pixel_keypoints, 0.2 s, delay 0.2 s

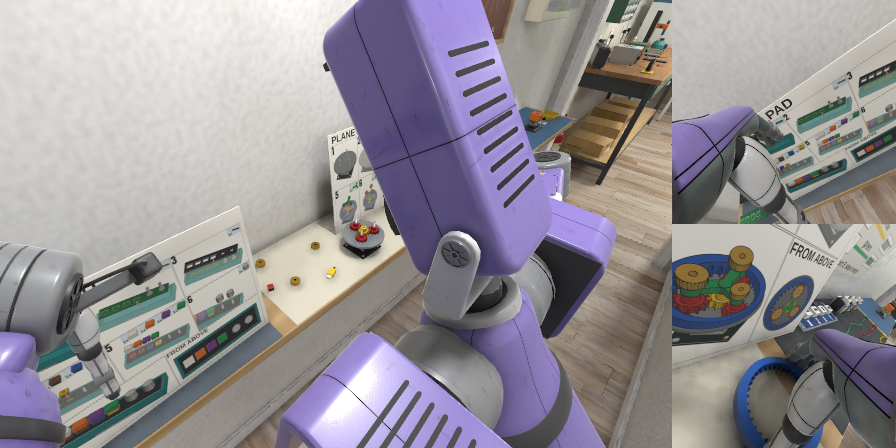R 277 -69 1173, -2 79 61, 27 -59 77, 96, tips 15 -20 119, 21 109 123, 4 107 124, -12 103 121. L -286 151 401, -3 79 61, 76 41 -50, 96, tips 15 12 123, 21 -106 124, 4 -106 125, -13 -107 122. Base. Camera 1544, 3 -80 -61

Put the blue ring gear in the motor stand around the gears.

R587422500579482503582457497t500518505i500489503m500496501r500497501 L202586500 B500500500
